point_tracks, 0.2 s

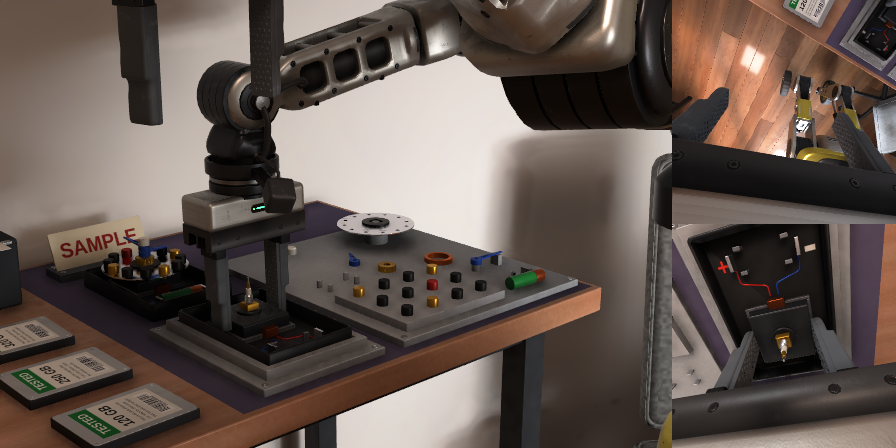R -84 82 1077, 3 96 28, -76 20 -62, 55. L -84 -89 738, 1 96 29, 57 -24 79, 110. Base. Camera 1266, -1 -96 -28
0: (242.3, 188.2, 1.043)
1: (278.8, 298.3, 1.100)
2: (216.5, 317.3, 1.053)
10: (200.8, -97.0, 0.704)
11: (268.8, 77.1, 0.789)
12: (139.3, 105.3, 0.687)
base: (0.000, 0.000, 0.000)

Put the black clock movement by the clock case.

0: (243.4, 189.2, 1.043)
1: (277.1, 300.1, 1.098)
2: (219.7, 317.6, 1.055)
10: (200.7, -96.9, 0.704)
11: (268.6, 77.1, 0.789)
12: (139.1, 105.3, 0.687)
